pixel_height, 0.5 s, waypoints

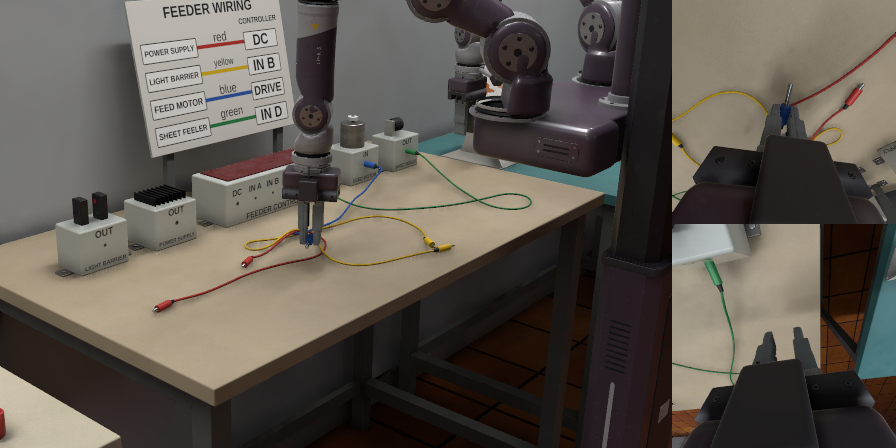R 318 508 2157, -1 100 0, 63 0 78, 28. L -32 563 1538, 0 100 0, -99 0 12, 13. Base. Camera 613, 1 33 94, 100 -2 0

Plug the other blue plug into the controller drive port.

R464128104 L301203075500565500487 B500500500
